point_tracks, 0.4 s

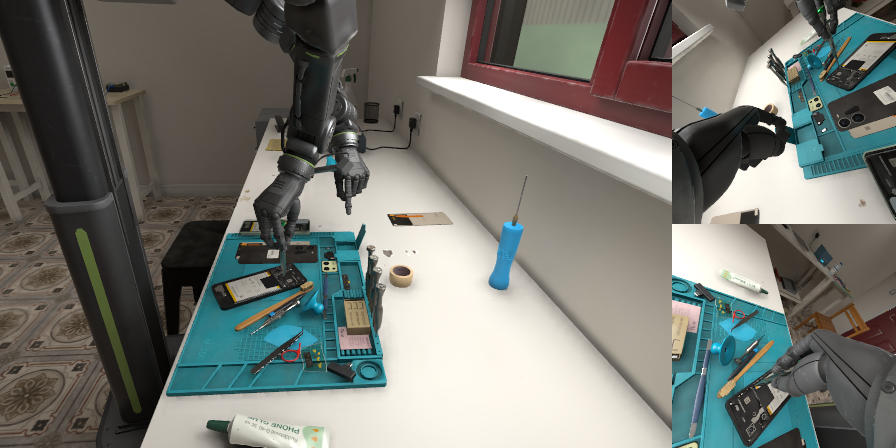R -92 33 655, -2 88 47, -58 37 -72, 3, tips 12 31 105, 20 46 106, 5 47 105, -8 35 52, -18 34 47. L 19 -51 850, -8 89 44, -38 -43 82, 0, tips 28 -65 79, 24 -89 104, 5 -33 54, -8 -32 49, -18 -31 46. Base. Camera 1180, 2 -89 -45
0: (278.7, 176.8, 0.598)
1: (286.4, 239.1, 0.663)
2: (277.4, 244.5, 0.646)
3: (0.012, 0.031, 0.105)
4: (0.020, 0.046, 0.106)
5: (0.005, 0.047, 0.105)
6: (-0.008, 0.035, 0.052)
7: (-0.018, 0.034, 0.047)
10: (348.2, 147.8, 0.797)
11: (341.6, 198.5, 0.858)
12: (345.1, 201.9, 0.841)
13: (0.028, -0.065, 0.079)
14: (0.024, -0.089, 0.104)
15: (0.005, -0.033, 0.054)
16: (-0.008, -0.032, 0.049)
17: (-0.018, -0.031, 0.046)
base: (0.000, 0.000, 0.000)

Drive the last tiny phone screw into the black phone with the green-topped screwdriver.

0: (278.8, 177.2, 0.598)
1: (285.9, 239.8, 0.662)
2: (278.0, 244.5, 0.648)
3: (0.011, 0.035, 0.104)
4: (0.020, 0.043, 0.105)
5: (0.005, 0.046, 0.105)
7: (-0.017, 0.034, 0.047)
10: (348.2, 147.7, 0.797)
11: (341.5, 198.5, 0.858)
12: (345.1, 201.9, 0.841)
14: (0.024, -0.092, 0.102)
